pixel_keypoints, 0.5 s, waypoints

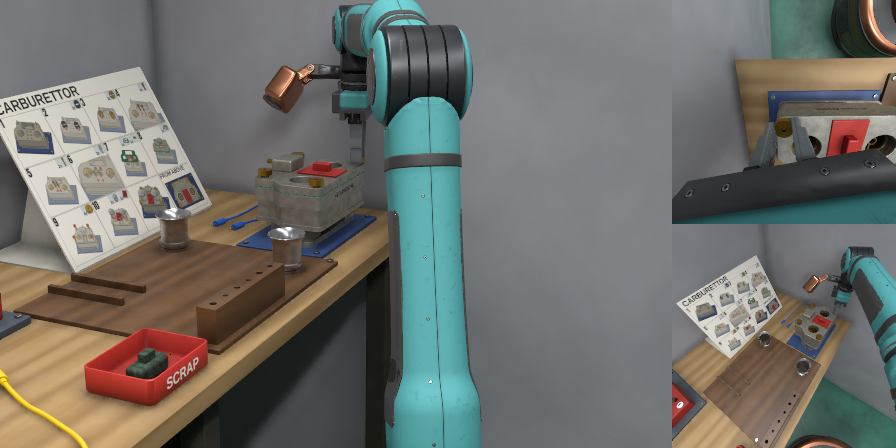R 40 -125 1798, 0 95 30, -20 29 -94, 22. Camera 539, 0 -95 -30

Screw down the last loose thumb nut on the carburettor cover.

R521297500523394494519397506
